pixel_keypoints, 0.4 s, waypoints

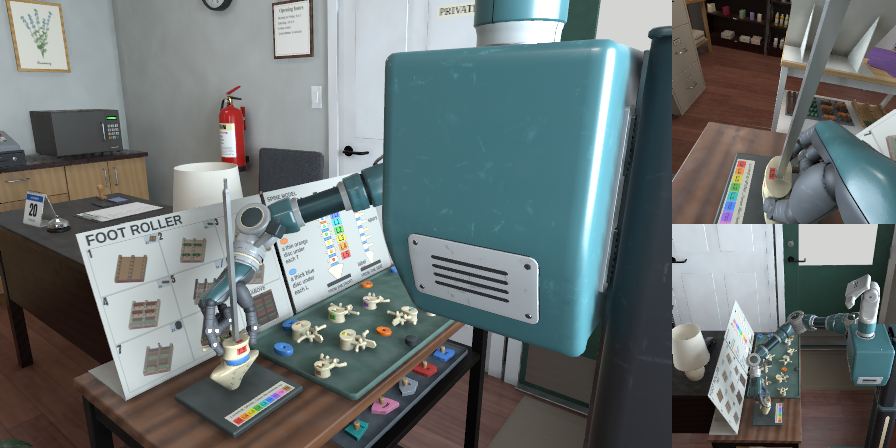R -174 204 825, 26 96 -10, -80 15 -58, 28, tips 15 16 124, 15 75 125, 6 45 62, -10 43 56, -22 42 51. Base. Camera 522, -1 -96 -27

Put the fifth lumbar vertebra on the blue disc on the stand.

R381572500412666502383681498t500499500i500502500m500500501r500500500l500500500 B500500500
